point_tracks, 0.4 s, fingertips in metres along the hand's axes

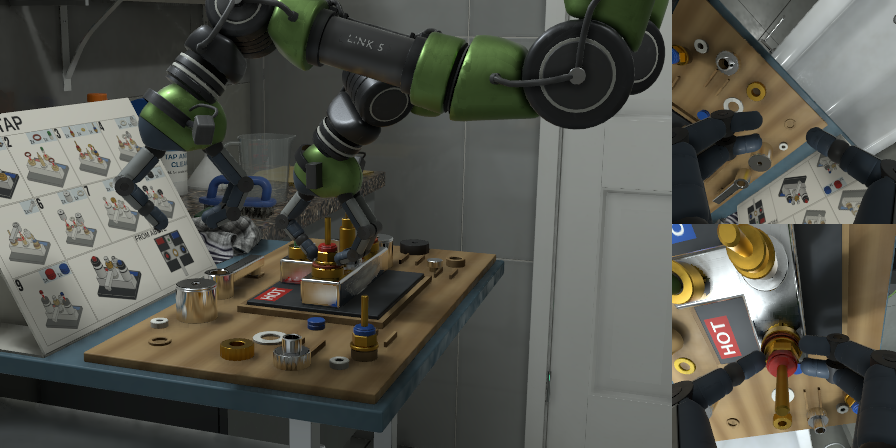R -9 48 1217, 2 98 21, 90 8 -43, 29, tips 0 -24 130, 12 21 131, -12 22 131. L -160 5 1012, 0 98 21, -94 7 -33, 38, tips 0 28 129, 12 -27 131, -12 -27 131. Base. Camera 379, 0 -98 -21
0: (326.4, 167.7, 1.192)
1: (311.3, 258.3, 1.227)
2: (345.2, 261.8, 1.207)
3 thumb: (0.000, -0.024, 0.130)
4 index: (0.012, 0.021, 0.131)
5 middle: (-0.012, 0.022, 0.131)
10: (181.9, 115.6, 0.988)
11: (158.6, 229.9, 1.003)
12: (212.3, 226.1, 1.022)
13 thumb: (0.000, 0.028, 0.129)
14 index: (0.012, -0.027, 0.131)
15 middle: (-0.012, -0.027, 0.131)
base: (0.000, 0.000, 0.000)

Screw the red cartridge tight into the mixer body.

0: (327.2, 166.7, 1.193)
1: (316.3, 259.1, 1.217)
2: (338.1, 259.0, 1.218)
3 thumb: (0.000, -0.018, 0.127)
4 index: (0.012, 0.016, 0.129)
5 middle: (-0.012, 0.015, 0.129)
10: (181.9, 115.6, 0.988)
11: (158.4, 229.7, 1.003)
12: (212.3, 226.0, 1.022)
15 middle: (-0.012, -0.027, 0.130)
